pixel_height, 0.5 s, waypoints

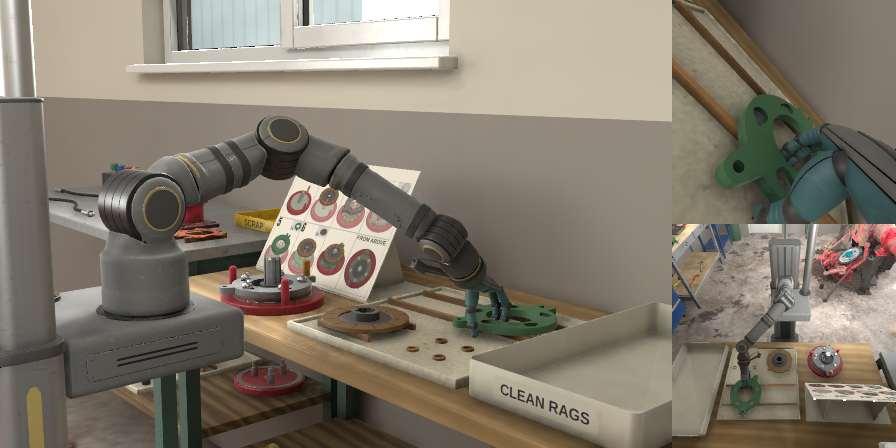R 267 436 1482, 8 99 6, 78 -10 61, 48, tips 12 9 104, 20 69 105, 6 70 105. Base. Camera 460, 0 17 99, 100 0 0

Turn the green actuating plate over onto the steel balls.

R486326024500500500487t500509500i499496500m499496500 B500500500
